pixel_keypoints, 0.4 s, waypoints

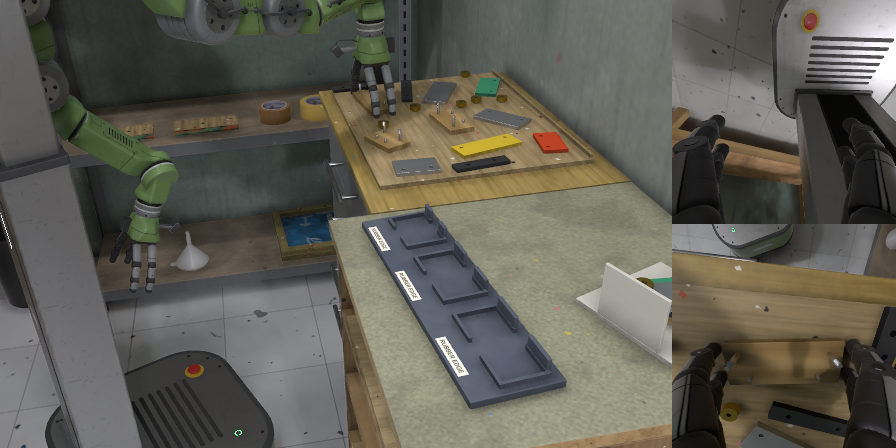R 82 -279 1616, 5 86 51, -29 -47 83, 126, tips 18 -77 145, 18 77 145, -18 77 145, -18 -77 145. L -477 112 1670, -31 91 27, 54 40 -74, 126, tips 18 74 147, 18 -74 147, -18 -74 147, -18 74 147. Base. Camera 1465, -5 -86 -50

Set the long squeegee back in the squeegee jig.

R534234499546328499525296499t500500501i500500499m500500499r500500500 L308500500 B500500500
